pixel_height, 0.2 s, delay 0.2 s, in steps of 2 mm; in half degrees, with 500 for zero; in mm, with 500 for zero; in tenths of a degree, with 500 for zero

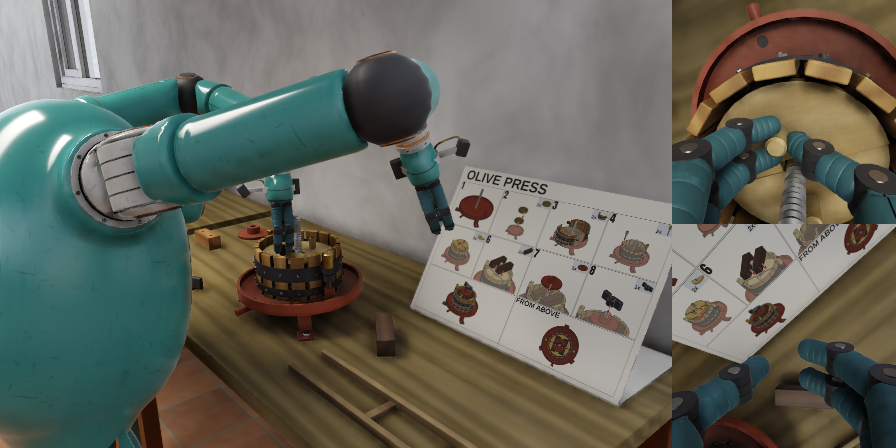R 169 293 948, 34 92 21, -2 23 -97, 20, tips 0 -19 145, 12 18 146, -12 18 147. L -123 387 1111, 1 99 -11, -22 11 97, 1, tips 0 9 145, 12 -10 146, -12 -8 146. Base. Camera 1338, -1 30 95, 100 3 0

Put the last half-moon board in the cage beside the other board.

R439219522500500500507t500495500i500505500m500505500 L282246474500500500499t500490495i500512495m500507497 B500500500
